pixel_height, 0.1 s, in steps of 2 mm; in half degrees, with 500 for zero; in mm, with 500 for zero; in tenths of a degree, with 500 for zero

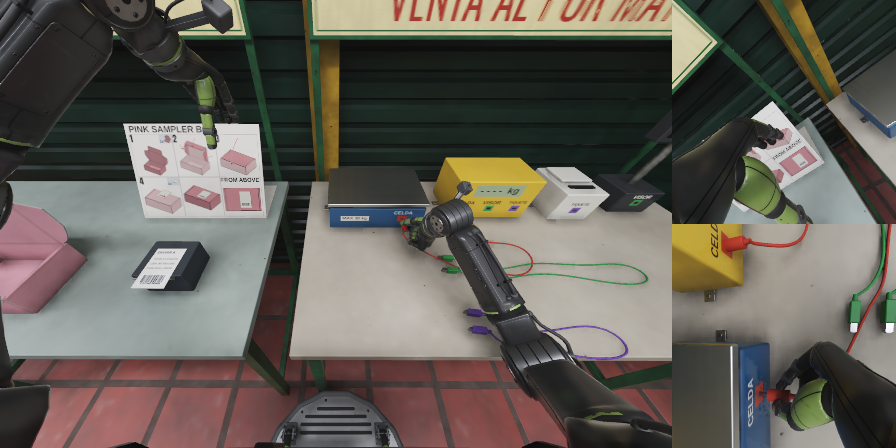R 215 493 480, -50 48 72, 61 78 -9, 2, tips 13 35 124, 17 59 126, 6 45 63, -10 43 56, -22 42 51. L -222 182 442, 0 100 0, 0 0 -100, 96, tips 15 12 123, 21 -106 124, 4 -106 125, -13 -107 122, -28 -104 102. Base. Camera 1341, 0 71 70, 100 0 0

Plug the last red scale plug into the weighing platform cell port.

R404222424501500500498t506529487i504471486m500500500r500500500l501500500 L222128579500500500500 B500500500
